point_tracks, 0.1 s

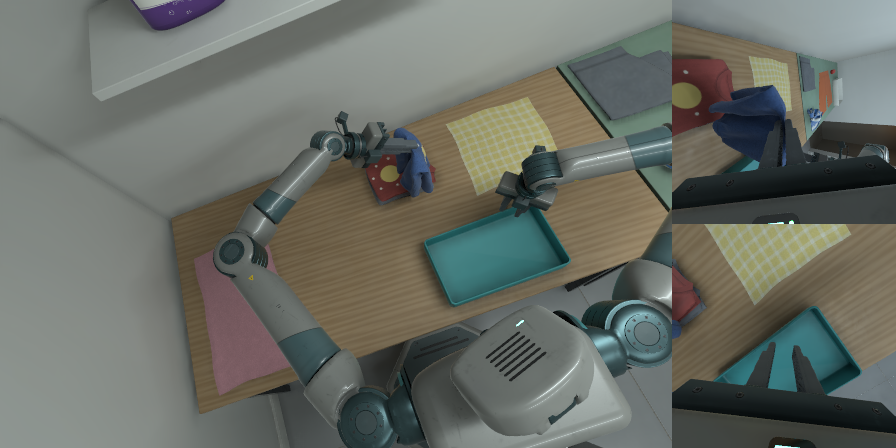R 498 -42 1076, 17 29 94, 88 39 -28, 32. L 207 -214 1044, 88 -9 46, 37 -49 -79, 6. Base. Camera 1207, -20 -36 -91
0: (522.2, 193.0, 0.963)
1: (500.7, 204.9, 1.083)
2: (519.0, 211.7, 1.069)
10: (373.8, 145.1, 0.988)
11: (412.5, 142.3, 1.033)
12: (407.6, 148.5, 1.054)
base: (0.000, 0.000, 0.000)

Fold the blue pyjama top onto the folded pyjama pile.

0: (522.3, 193.0, 0.963)
1: (500.7, 204.9, 1.083)
2: (519.0, 211.7, 1.069)
10: (367.4, 160.4, 0.972)
11: (406.5, 158.3, 1.020)
12: (401.2, 164.3, 1.040)
